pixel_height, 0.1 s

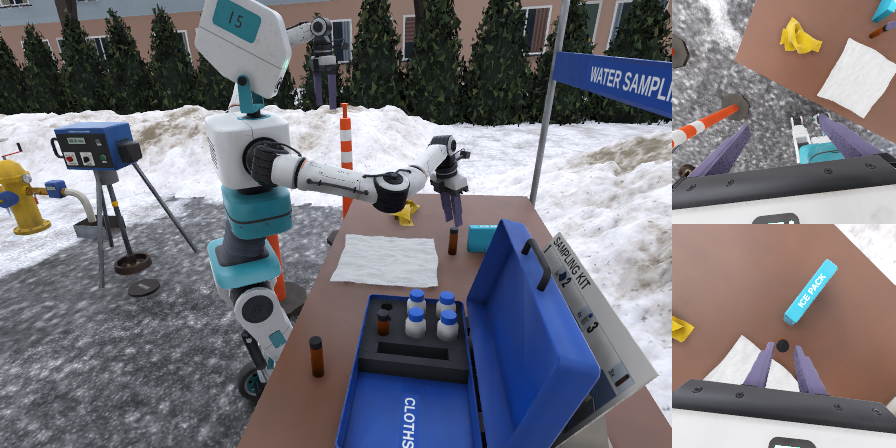R 356 538 1171, 22 97 10, 39 0 -92, 37. L -48 202 1528, 0 100 0, 39 0 -92, 128. Base. Camera 667, -2 42 91, 100 5 0

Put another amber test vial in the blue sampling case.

R453219128500500500500 L325103465 B500500500
